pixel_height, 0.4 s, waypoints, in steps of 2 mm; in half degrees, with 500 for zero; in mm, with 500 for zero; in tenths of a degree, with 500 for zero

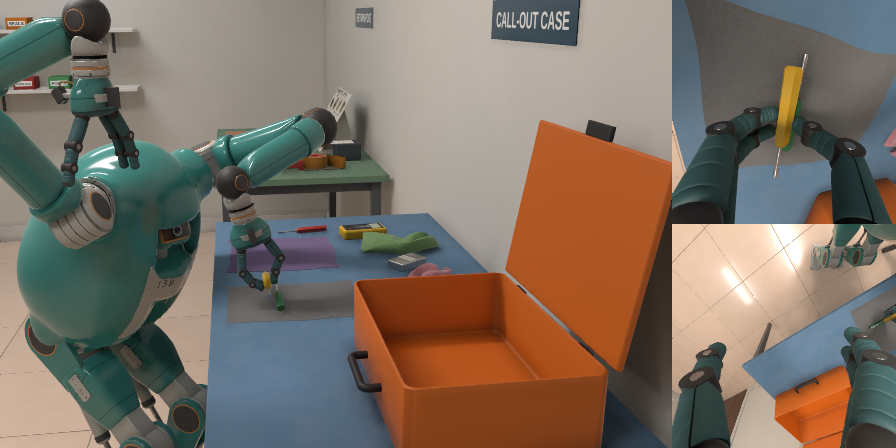R -387 238 1193, 0 100 0, 38 0 92, 126, tips 0 -75 146, 12 74 147, -12 74 147. L -160 569 1562, 27 96 3, 93 -27 25, 14, tips 0 16 145, 12 -14 146, -12 -16 146. Base. Camera 1419, 0 27 96, 100 1 0

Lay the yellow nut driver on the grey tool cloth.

L265284420500501492486t500487495i500510496m500509497 B500500500
